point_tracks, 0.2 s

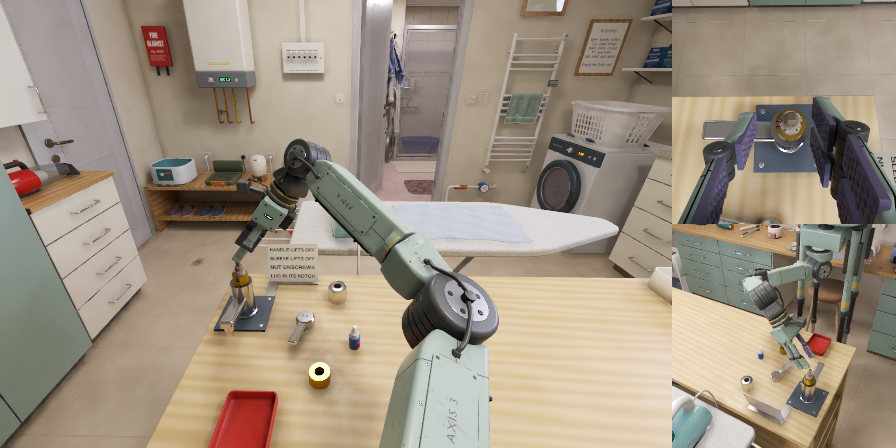R -201 53 674, -60 71 37, 3 -44 90, 44. Camera 546, 0 -89 -45
0: (271.9, 207.3, 0.630)
1: (238.3, 255.0, 0.646)
2: (246.9, 240.0, 0.703)

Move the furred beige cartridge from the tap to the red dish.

0: (270.0, 204.3, 0.635)
1: (235.3, 250.9, 0.650)
2: (243.9, 236.0, 0.707)
